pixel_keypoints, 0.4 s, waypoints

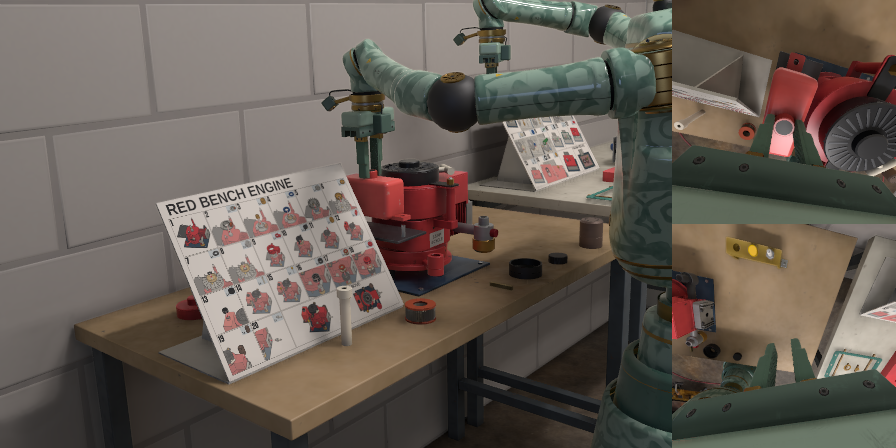R 391 -331 1895, 5 97 24, 32 -24 91, 21. L 68 -106 1499, 5 97 24, 66 -22 72, 27. Base. Camera 1263, -5 -97 -24

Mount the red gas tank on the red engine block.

R653229500 L531332501536420494531423507 B500500500
